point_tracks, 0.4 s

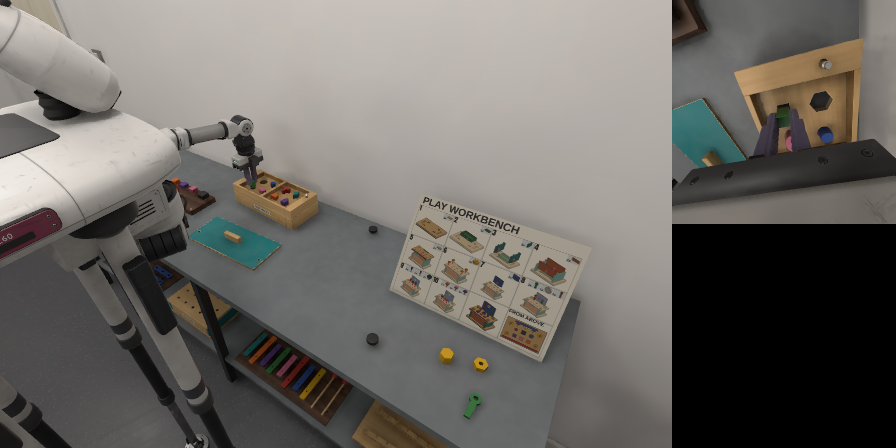R -328 -168 1439, 3 80 60, 63 -48 61, 16. Base. Camera 1651, -3 -80 -61
0: (245.5, 151.7, 1.366)
1: (247.3, 181.7, 1.428)
2: (254.4, 178.0, 1.450)
base: (0.000, 0.000, 0.000)

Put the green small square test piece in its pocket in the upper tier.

0: (246.3, 156.0, 1.377)
1: (248.7, 185.2, 1.441)
2: (254.5, 182.1, 1.459)
